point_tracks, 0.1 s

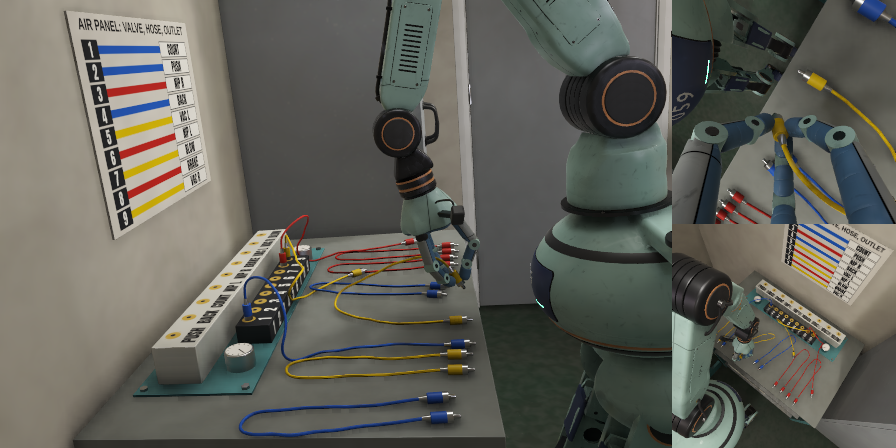R 188 85 982, 38 90 21, -92 34 21, 7, tips 0 -19 146, 8 4 145, -7 3 145. Base. Camera 1271, -11 -96 -26
0: (425.0, 208.1, 0.957)
1: (458.8, 272.5, 0.979)
2: (442.6, 277.9, 0.985)
3: (0.000, -0.019, 0.146)
4: (0.008, 0.004, 0.145)
5: (-0.007, 0.003, 0.145)
base: (0.000, 0.000, 0.000)

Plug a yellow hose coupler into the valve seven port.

0: (418.0, 193.9, 0.955)
1: (449.1, 259.3, 0.980)
2: (437.2, 263.3, 0.984)
3: (0.000, -0.002, 0.137)
4: (-0.010, -0.008, 0.132)
5: (0.011, -0.007, 0.132)
